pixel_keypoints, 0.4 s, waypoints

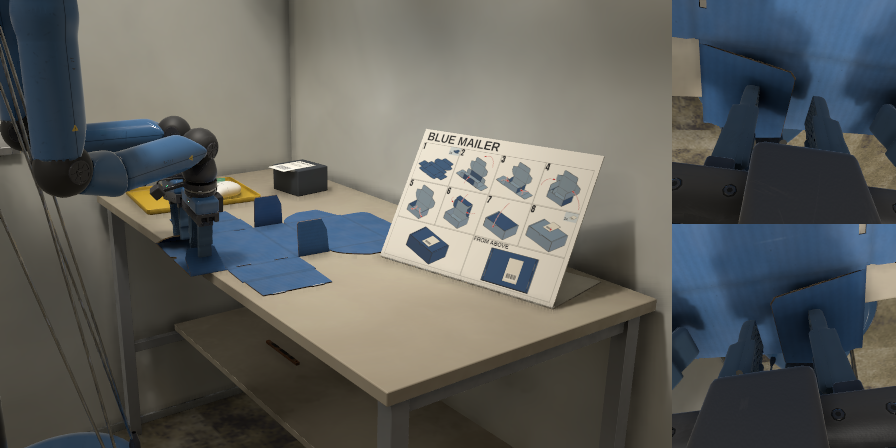R -289 47 1671, -6 91 40, 48 38 -79, 40. L -345 18 1767, 5 98 18, 49 13 -86, 40. Base. Camera 574, 0 -96 -29

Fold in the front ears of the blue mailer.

R364466505360533505370551506 L343444501352525502344520499 B500500500
